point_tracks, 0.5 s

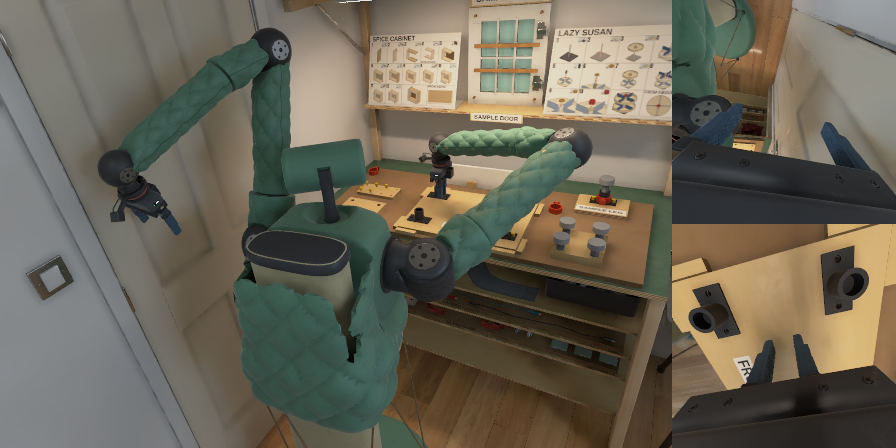R 415 -119 1807, 13 85 51, 53 -49 69, 27. L -470 -1 1227, 16 61 77, -88 -27 40, 110. Base. Camera 991, -14 -85 -51
0: (440.1, 164.7, 1.746)
1: (438.3, 195.3, 1.791)
2: (442.8, 190.0, 1.823)
10: (136.5, 192.8, 1.134)
11: (141.6, 216.1, 1.253)
12: (176.8, 229.4, 1.201)
base: (0.000, 0.000, 0.000)

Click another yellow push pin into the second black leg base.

0: (414.3, 157.8, 1.842)
1: (413.3, 187.0, 1.888)
2: (417.9, 182.0, 1.920)
10: (136.2, 192.9, 1.135)
11: (141.3, 216.2, 1.254)
12: (176.5, 229.5, 1.202)
